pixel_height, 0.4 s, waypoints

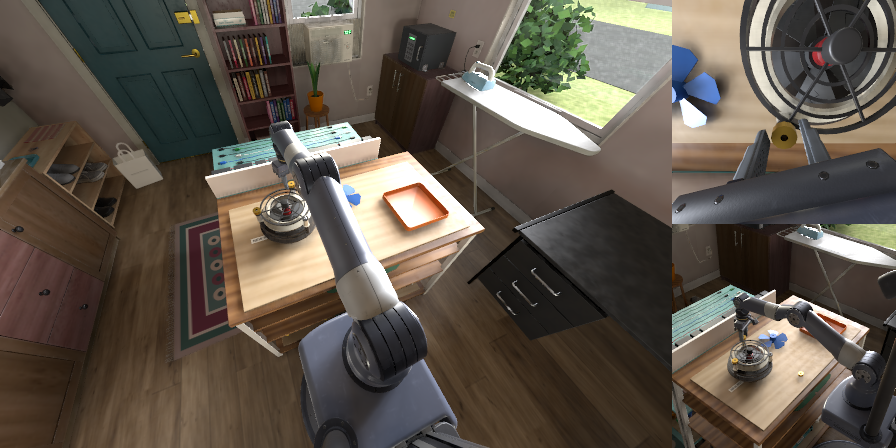R -185 633 706, -1 100 -1, -77 -1 -64, 39. Base. Head -22 52. Camera 796, 0 79 62, 100 0 0

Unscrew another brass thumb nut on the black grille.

R291183164500499500484 E501499
